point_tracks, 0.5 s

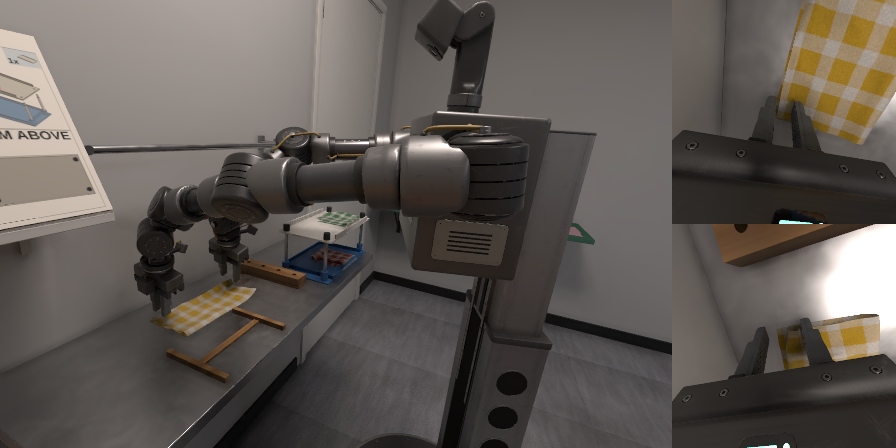R -326 155 1015, -14 82 55, 88 36 -31, 40. L -434 209 821, -18 87 46, 88 35 -32, 20. Base. Camera 487, 7 -96 -28
0: (227.4, 242.5, 0.949)
1: (221.5, 269.5, 1.024)
2: (236.8, 277.4, 1.005)
10: (157.4, 268.2, 0.765)
11: (166.4, 310.5, 0.814)
12: (155.0, 303.6, 0.827)
base: (0.000, 0.000, 0.000)

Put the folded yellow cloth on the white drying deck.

0: (234.6, 235.5, 0.946)
1: (223.3, 263.6, 1.013)
2: (240.5, 272.8, 0.995)
10: (163.4, 261.6, 0.748)
11: (173.8, 304.8, 0.801)
12: (157.2, 294.7, 0.815)
base: (0.000, 0.000, 0.001)
